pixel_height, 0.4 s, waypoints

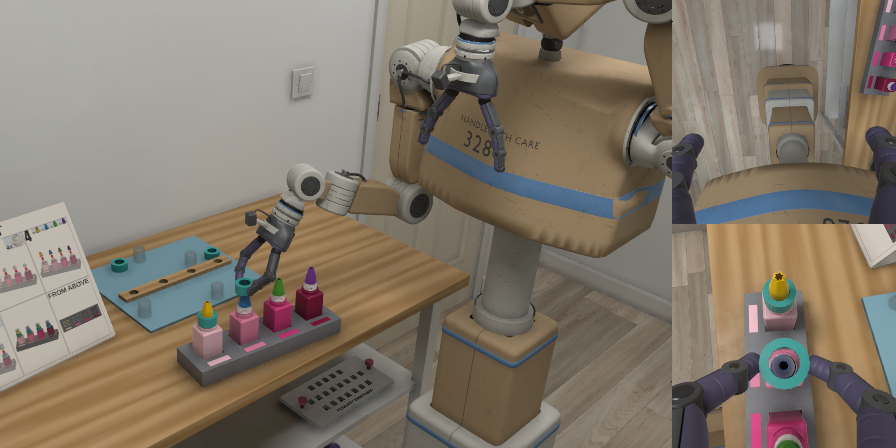R -124 805 1361, -45 84 -30, -55 0 84, 33, tips 0 -25 146, 0 24 146. L 228 424 1172, 0 100 0, -72 0 70, 126, tips 0 75 146, 0 -74 147. Base. Camera 973, 3 44 90, 100 -7 0

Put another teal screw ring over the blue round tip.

R245293143500500500486t500509497i500487496 L460148549 B500500500
